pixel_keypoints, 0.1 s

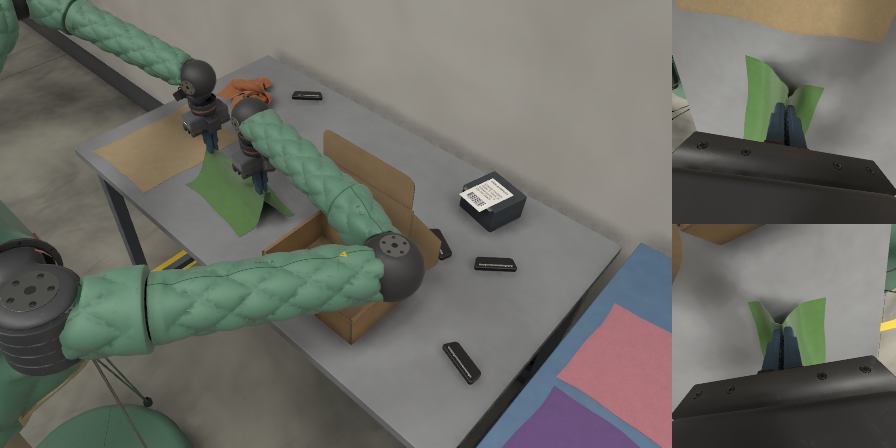R -183 -89 1396, 1 69 72, -76 47 -45, 3. L -326 -202 1504, 1 69 73, 76 -48 44, 3. Base. Camera 1052, 1 -70 -72

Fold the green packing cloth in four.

R416375482428430484417438483 L369314488383368490373375488 B500500500
